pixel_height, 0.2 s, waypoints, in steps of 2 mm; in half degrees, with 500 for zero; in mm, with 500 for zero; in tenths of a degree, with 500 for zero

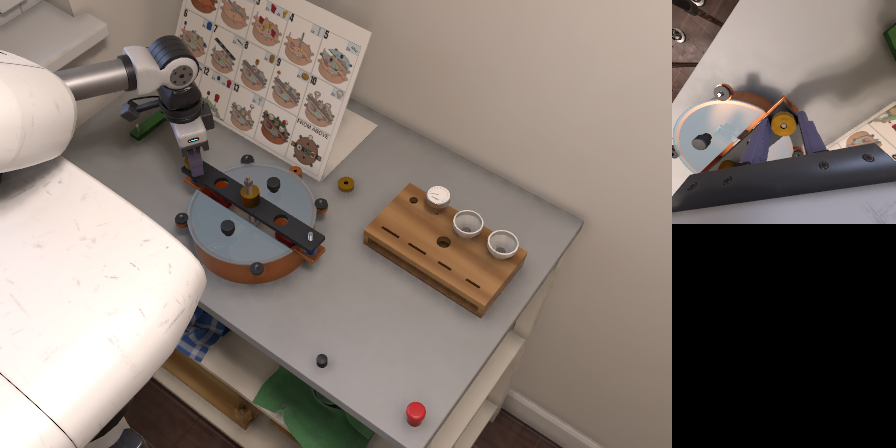R -246 1018 917, 0 100 0, -37 0 93, 38. Base. Camera 1949, 0 80 61, 100 -1 0

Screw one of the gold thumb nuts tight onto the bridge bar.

R192159466500391500500 B500500500
